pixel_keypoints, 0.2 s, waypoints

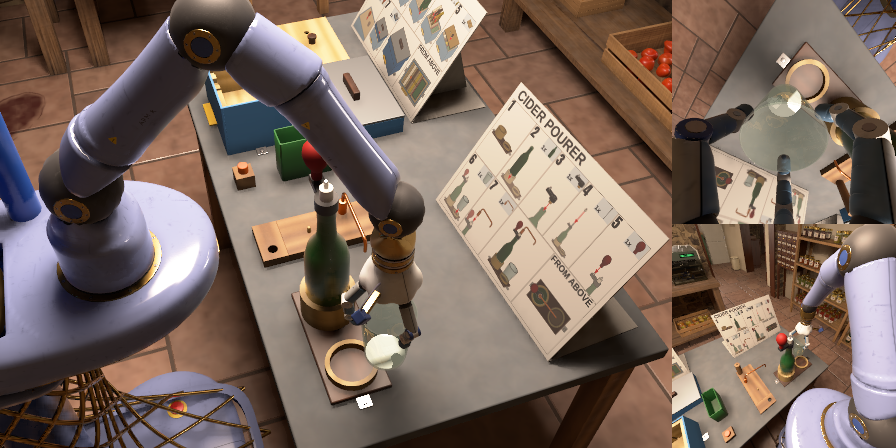R 81 147 1137, 1 66 75, -48 -65 58, 80, tips 0 -47 147, 41 23 146, -43 25 146. Base. Camera 1107, 0 -67 -75

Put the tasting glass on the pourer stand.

R529573501540674505512615497t500516497i479488495m521487496 B500500500
